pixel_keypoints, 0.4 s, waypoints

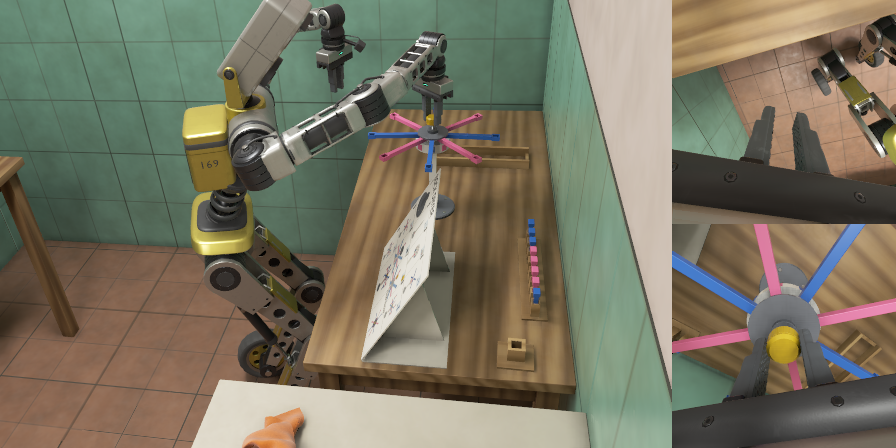R 262 -288 1883, 8 81 57, -59 -43 69, 31. L 3 -409 2051, 7 82 57, -62 49 -61, 20. Base. Camera 1165, -8 -81 -58

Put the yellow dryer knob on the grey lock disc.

R596286503598348509592345497 B500500500
